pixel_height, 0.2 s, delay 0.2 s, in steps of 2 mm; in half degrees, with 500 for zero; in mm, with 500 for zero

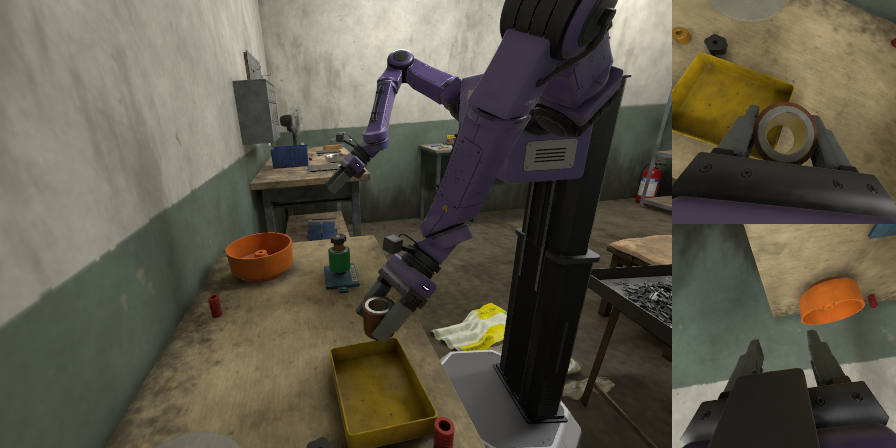R -31 244 1031, -73 67 -12, 16 0 -99, 58. L 42 367 478, -67 71 -24, -34 -1 94, 62. Camera 1246, -2 34 94, 100 7 0

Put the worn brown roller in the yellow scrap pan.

R331185501 L380348438499480500490
